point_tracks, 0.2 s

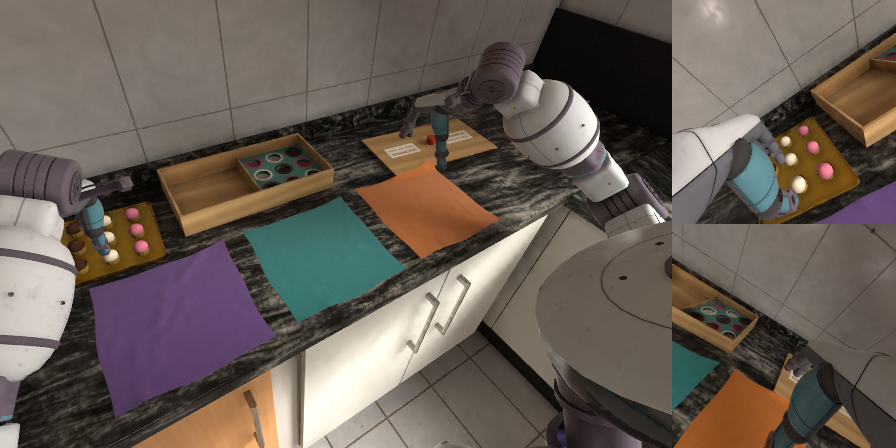R 212 -189 921, -7 72 70, -47 -64 61, 119, tips 21 -14 152, 30 130 154, 6 130 155. L -473 23 758, -8 72 69, 54 62 -58, 29, tips 22 -24 153, 22 -92 154, 8 -55 93. Base. Camera 662, 7 -72 -70
0: (434.8, 98.6, 0.838)
1: (440.7, 160.5, 0.879)
2: (405.5, 131.2, 0.963)
3: (0.021, -0.014, 0.152)
4: (0.030, 0.130, 0.154)
5: (0.006, 0.130, 0.155)
10: (74.4, 187.7, 0.675)
11: (100.6, 242.4, 0.744)
12: (96.3, 227.0, 0.772)
13: (0.022, -0.024, 0.153)
14: (0.022, -0.092, 0.154)
15: (0.008, -0.055, 0.093)
base: (0.000, 0.000, 0.000)

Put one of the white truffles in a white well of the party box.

0: (434.7, 98.6, 0.838)
1: (440.6, 160.6, 0.879)
2: (405.4, 131.2, 0.963)
10: (79.2, 196.7, 0.691)
11: (104.4, 249.4, 0.760)
12: (100.0, 234.1, 0.788)
15: (0.008, -0.054, 0.094)
